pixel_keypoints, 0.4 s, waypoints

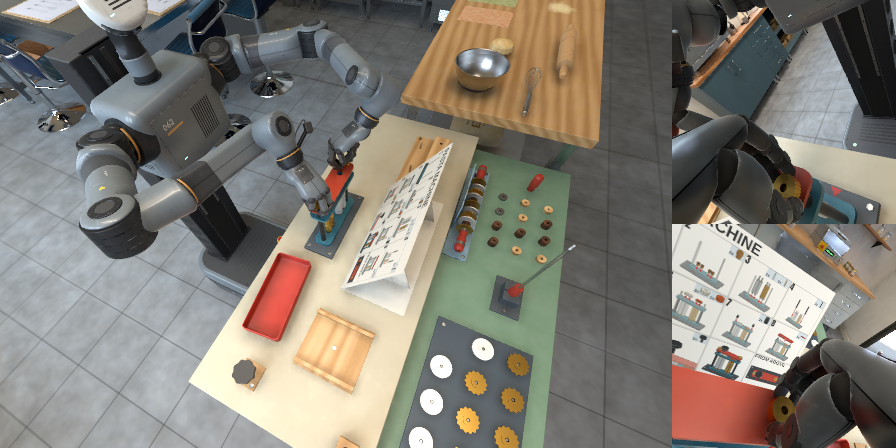R -47 -53 799, 5 53 85, 66 62 -42, 22, tips 16 26 124, 25 65 124, 6 64 125, -13 42 57. L 23 -185 876, 5 54 84, 90 -40 19, 21, tips 17 -27 123, 25 -63 125, 6 -65 125, -14 -42 56. Base. Camera 857, -5 -53 -85

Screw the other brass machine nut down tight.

R477423500479458504484480494t500498500i500503500m500502500r500498501 L506353499516403493499404505t500503500i500497500m500497500r500500500 B500500500
